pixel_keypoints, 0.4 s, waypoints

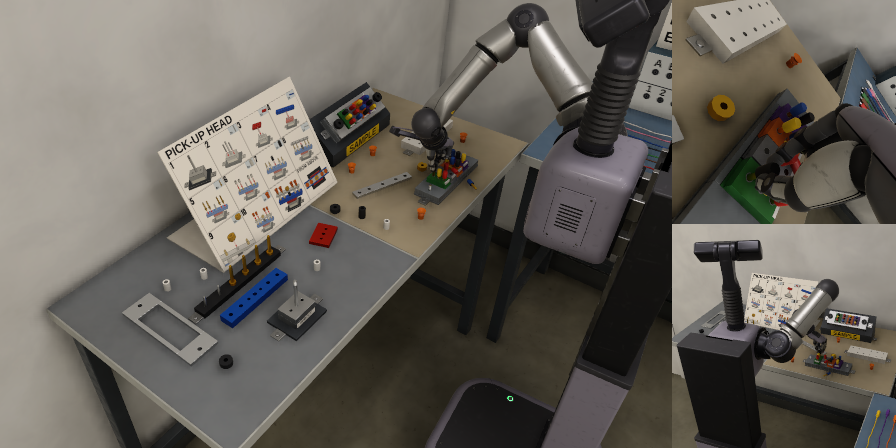R 255 -151 1578, 0 76 65, 61 -52 60, 1, tips 13 29 105, 14 49 106, 5 37 54, -8 35 49. Base. Camera 1833, 0 -76 -65

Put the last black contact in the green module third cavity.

R603355503596417504598413501t503517494i502483493m500501499r500501499 B500500500
